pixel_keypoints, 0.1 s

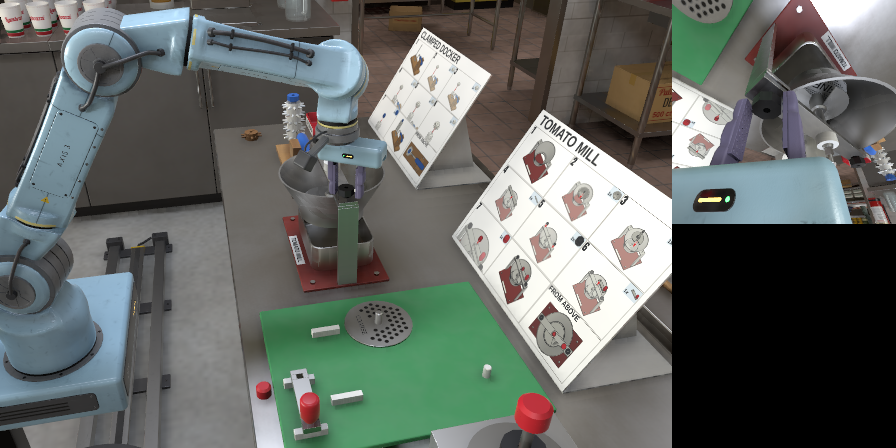R 2 -63 983, -1 85 53, -94 -18 28, 33. Base. Camera 660, 0 -85 -53

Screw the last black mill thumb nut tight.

R500345493515444503483447483
